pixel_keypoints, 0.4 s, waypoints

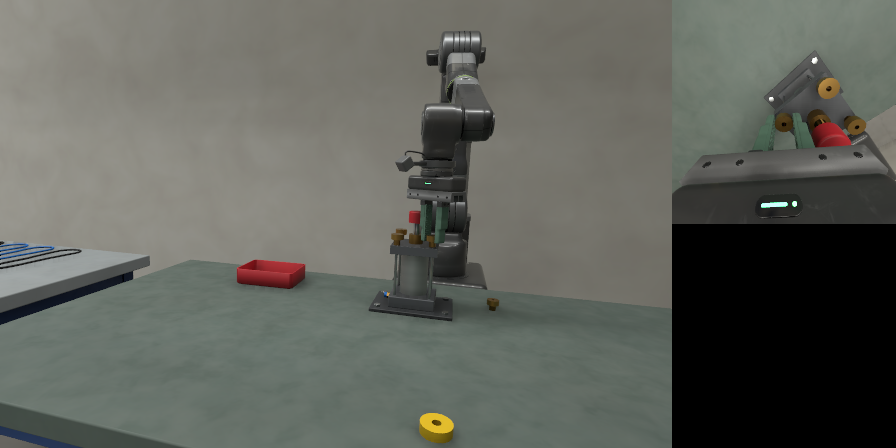R 197 24 836, -3 99 14, -61 -13 78, 24. Base. Camera 300, 3 -99 -14

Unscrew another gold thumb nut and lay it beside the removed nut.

R599428499600516521591516478 B500500500
